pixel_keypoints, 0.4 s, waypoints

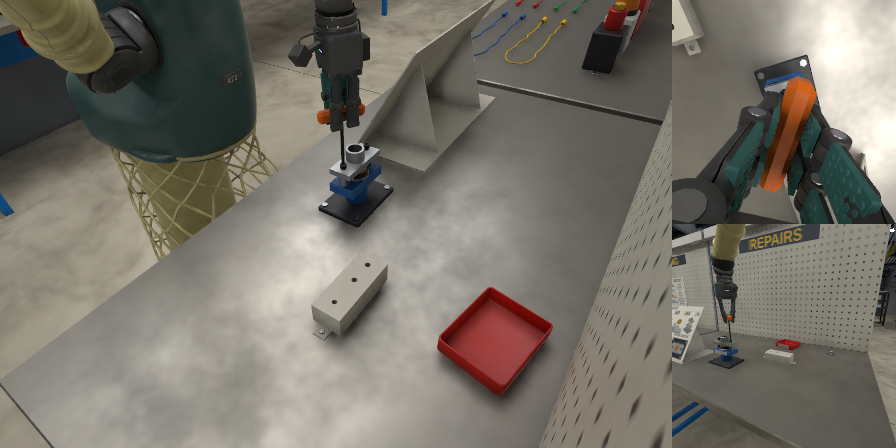R 10 -189 770, 6 74 67, -34 -61 71, 17. Base. Camera 1458, -6 -74 -67

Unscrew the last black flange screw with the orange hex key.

R500237502509341516498338489 B500500500
